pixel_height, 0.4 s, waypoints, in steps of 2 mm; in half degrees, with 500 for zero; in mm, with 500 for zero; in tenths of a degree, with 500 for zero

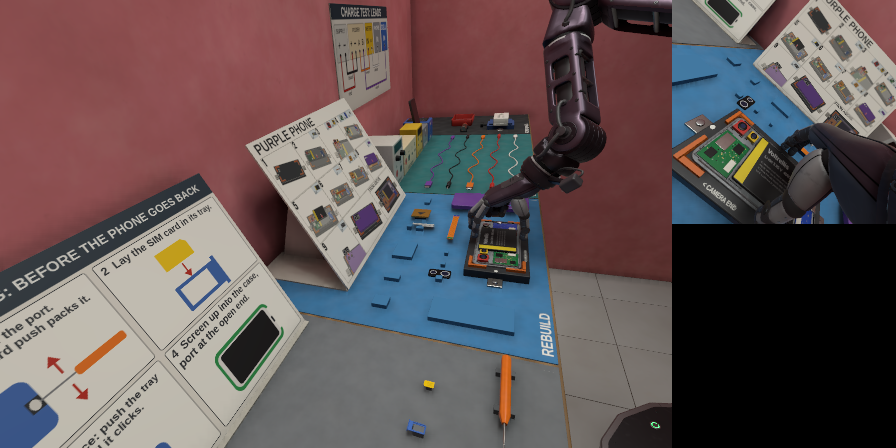R 267 362 607, -2 100 0, -92 -2 39, 70, tips 12 -2 104, 20 81 106, 5 81 105, -8 34 55, -18 32 50. Base. Camera 1201, -5 45 89, 99 12 0

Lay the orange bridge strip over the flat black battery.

R498227425500500500501t500499500i500500500m500500500r500500500l500500500
